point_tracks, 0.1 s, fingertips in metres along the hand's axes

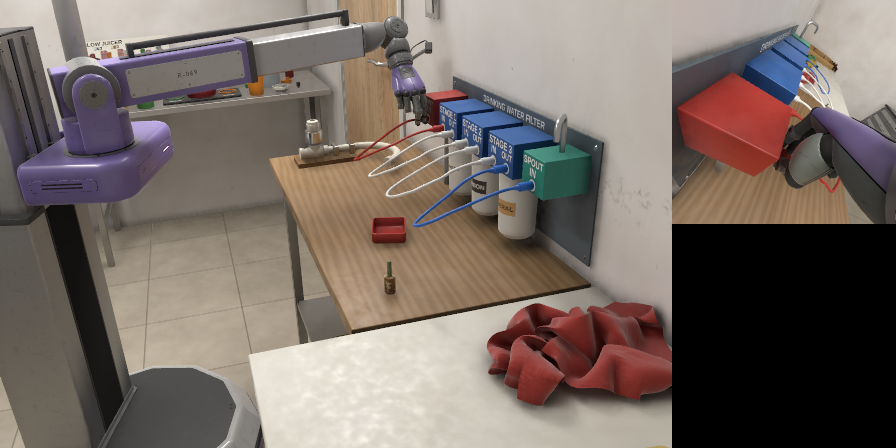R 211 -267 1591, 19 89 42, 14 40 -91, 5, tips 15 40 121, 24 62 123, 6 59 123, -8 29 64, -17 31 57. Base. Camera 1415, -6 -91 -41
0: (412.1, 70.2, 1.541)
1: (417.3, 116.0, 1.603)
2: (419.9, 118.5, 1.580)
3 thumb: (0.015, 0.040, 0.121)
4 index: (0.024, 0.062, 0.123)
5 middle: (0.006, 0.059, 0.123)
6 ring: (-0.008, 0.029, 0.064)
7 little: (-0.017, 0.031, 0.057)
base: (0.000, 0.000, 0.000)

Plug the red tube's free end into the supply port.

0: (412.1, 70.3, 1.541)
1: (417.5, 116.4, 1.601)
2: (419.6, 118.4, 1.582)
3 thumb: (0.017, 0.048, 0.116)
4 index: (0.023, 0.059, 0.122)
5 middle: (0.005, 0.058, 0.120)
6 ring: (-0.009, 0.029, 0.067)
7 little: (-0.017, 0.031, 0.065)
